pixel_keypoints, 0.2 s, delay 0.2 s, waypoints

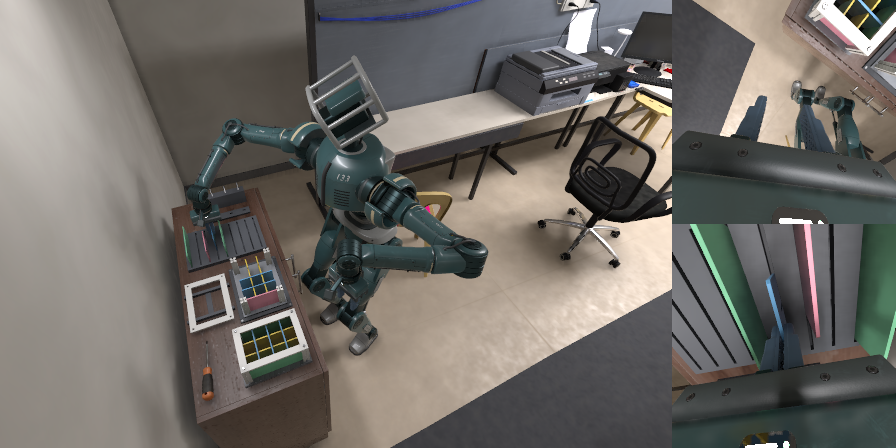R -525 31 1512, 0 69 72, -93 27 -26, 3. L 33 218 1033, 0 69 72, -67 -54 52, 44. Base. Camera 1975, -1 -69 -72

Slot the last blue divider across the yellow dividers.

R366471487376502486373503488 L511575501503600501518622501 B500500500
